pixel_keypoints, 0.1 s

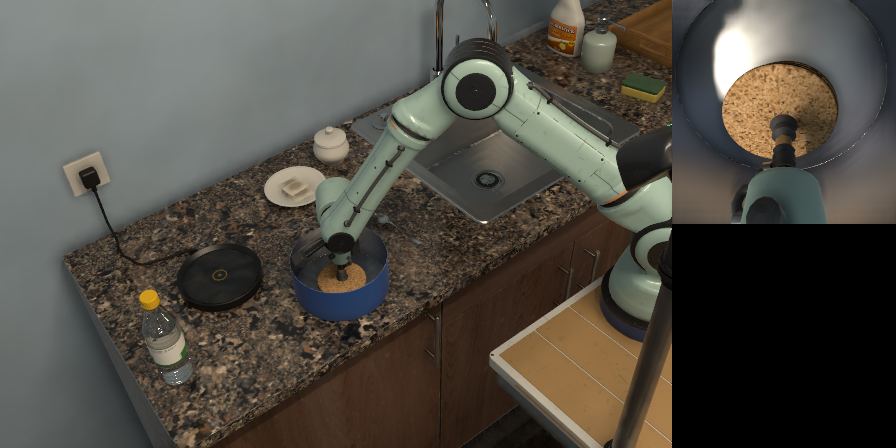R 12 109 1497, 5 74 67, -73 -43 53, 40. Camera 1108, -9 -74 -67

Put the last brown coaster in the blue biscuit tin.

R501508494515583495493562495
